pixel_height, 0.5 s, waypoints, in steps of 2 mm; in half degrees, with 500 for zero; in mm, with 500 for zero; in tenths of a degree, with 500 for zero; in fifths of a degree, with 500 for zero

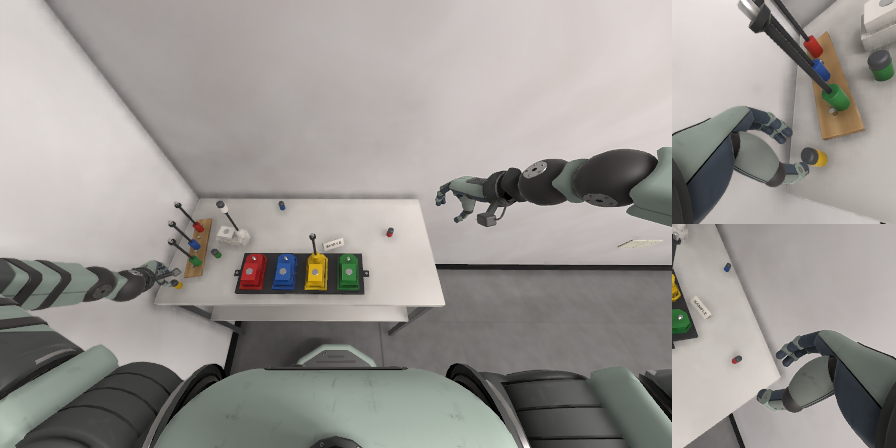R 270 424 326, 0 100 0, -42 0 91, 43, tips 13 11 104, 20 67 106, 6 67 105, -8 34 55. L -536 684 252, 0 100 0, 64 0 -77, 37, tips 13 -15 104, 20 -64 105, 5 -65 105, -8 -34 56. Base. Head 0 56. Camera 1555, 0 83 56, 100 0 0

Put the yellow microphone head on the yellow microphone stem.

R448209566500500500501t500500500i500500500m500500500r500500500 L173282416500500501499t500500500i500500500m500500500r501500500 B500500500
